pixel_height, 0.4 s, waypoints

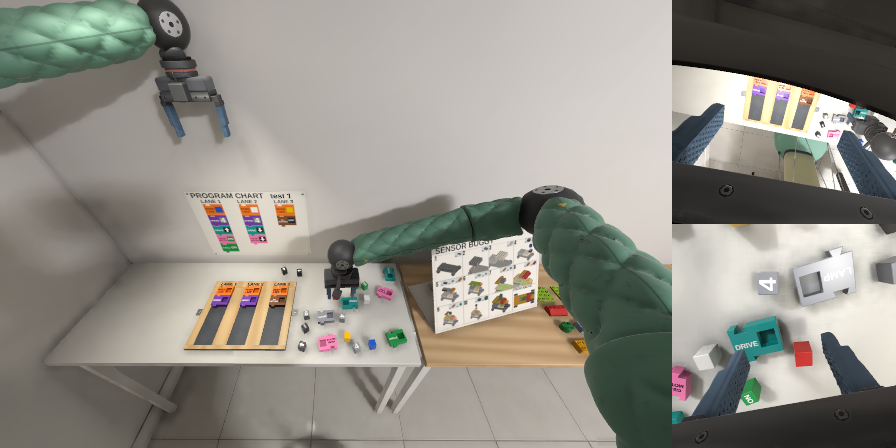R 18 693 454, -1 100 1, -100 -1 -5, 70. L -346 184 606, 0 100 0, 100 0 0, 110. Camera 759, 0 63 77, 100 0 0

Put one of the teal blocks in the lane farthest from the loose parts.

R350295062499499499500 L202131575500500500500
